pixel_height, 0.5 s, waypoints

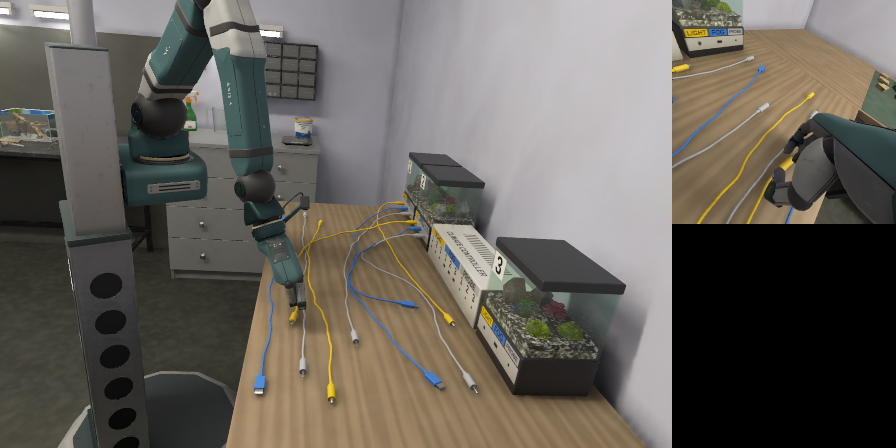R -39 452 765, 23 93 30, 30 22 -93, 14, tips 17 26 106, 17 68 108, 6 43 74. Base. Camera 491, 3 35 94, 100 -8 0

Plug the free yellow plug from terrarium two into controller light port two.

R298299035465440514500t500500501i500500500m500500500 B500500500
